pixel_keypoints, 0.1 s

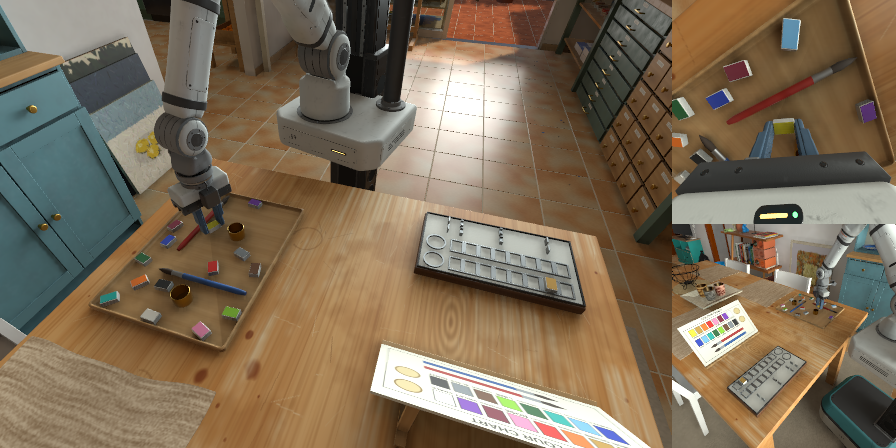R -279 -1 769, -1 72 69, 68 -50 53, 29. Camera 574, 1 -72 -70

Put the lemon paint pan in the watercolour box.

R362420473368494478384480474
